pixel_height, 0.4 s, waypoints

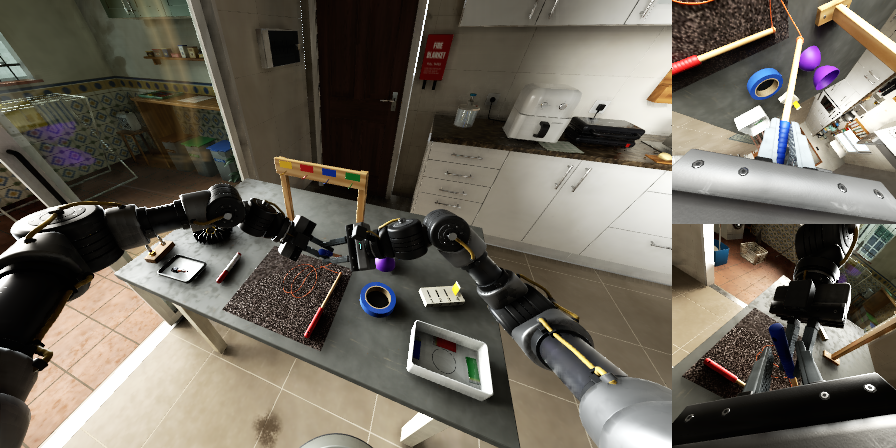R -23 437 397, -86 46 22, -11 -59 80, 31. L -26 466 426, 80 60 0, 47 -62 63, 14. Base. Camera 663, 0 65 76, 100 0 0

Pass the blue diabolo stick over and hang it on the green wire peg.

R326252225500500500469 L326251196500500500486 B500500500
